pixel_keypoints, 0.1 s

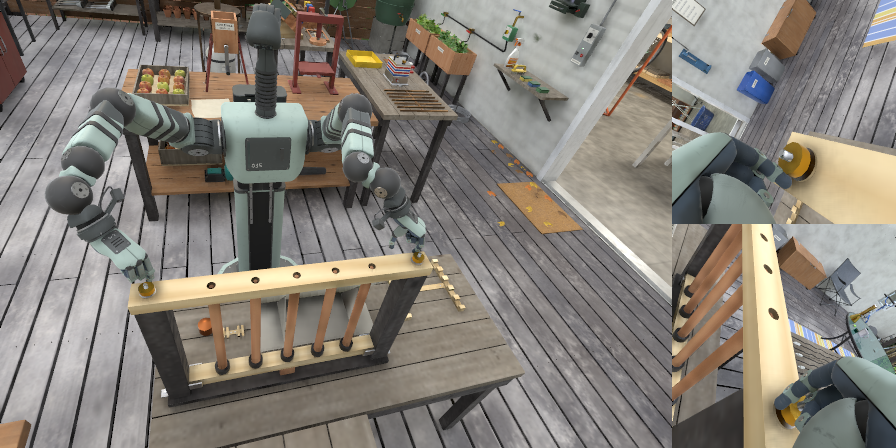R -416 106 760, -15 72 68, 89 39 -22, 34, tips 13 5 104, 15 66 106, 5 37 62, -8 34 55. L 179 62 934, -15 72 68, -98 -21 1, 33, tips 13 -5 105, 12 -65 105, 5 -36 62, -8 -34 55. Base. Camera 1814, 15 -72 -68

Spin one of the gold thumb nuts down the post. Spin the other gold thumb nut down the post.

R292520495295569497316588495t500501500i499511500m500500500r500500499 L586486500560534500583541500t500500500i500489500m500500500r500500499 B500500500
